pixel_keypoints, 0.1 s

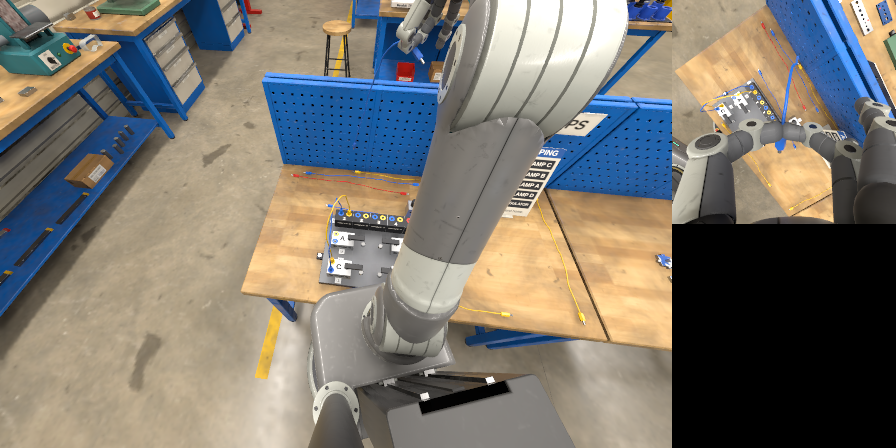R 175 -413 547, -18 34 92, 68 -63 37, 0, tips 0 -12 159, 30 95 176, 0 6 161, -30 94 176. Base. Camera 890, 0 -52 -85

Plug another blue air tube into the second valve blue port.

R572147539544240531550234535t500526480i500500500m500462464r500499500 B500500500
